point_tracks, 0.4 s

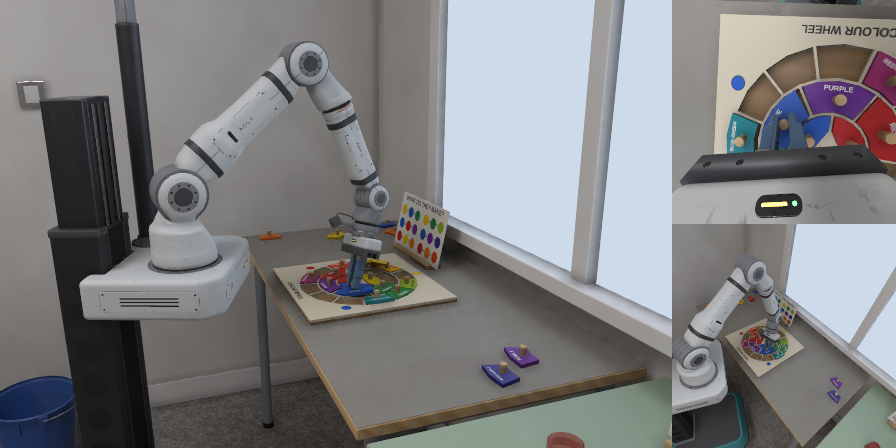R 44 151 1486, -21 98 1, -50 -11 86, 13. Base. Camera 575, -2 -96 -26
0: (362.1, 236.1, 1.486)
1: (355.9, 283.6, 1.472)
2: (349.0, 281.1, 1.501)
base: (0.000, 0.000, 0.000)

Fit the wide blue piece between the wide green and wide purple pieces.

0: (365.1, 235.4, 1.481)
1: (354.1, 281.9, 1.474)
2: (350.2, 280.0, 1.491)
